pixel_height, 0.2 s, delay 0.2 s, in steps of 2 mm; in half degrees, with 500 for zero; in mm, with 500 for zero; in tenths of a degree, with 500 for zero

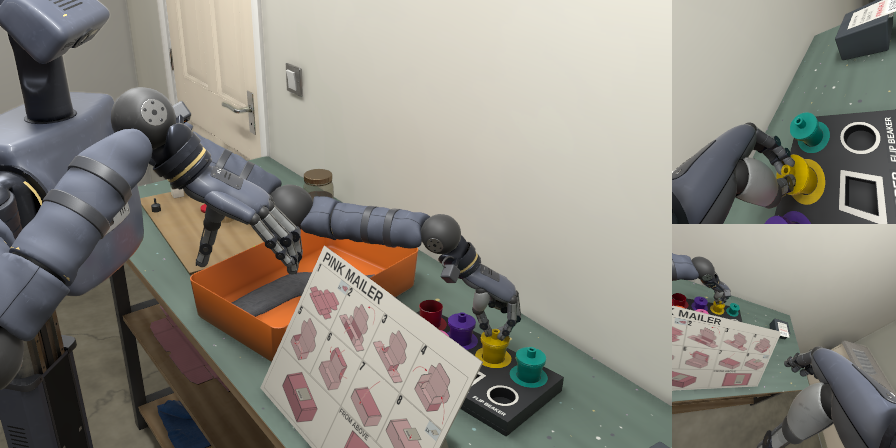R -123 460 836, 1 100 0, 100 -1 -1, 96, tips 15 -12 123, 21 106 124, 4 106 125, -13 107 122, -28 104 102. L 287 806 1160, 3 100 -2, -99 3 15, 6, tips 15 -37 123, 23 -59 125, 6 -58 125, -10 -43 56, -22 -42 51. Base. Camera 1783, -1 44 90, 100 2 0

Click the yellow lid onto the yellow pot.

R252258661500500501500 L494330489501500502494t500501500i500499500m500499500r500500500l500500500 B500500499
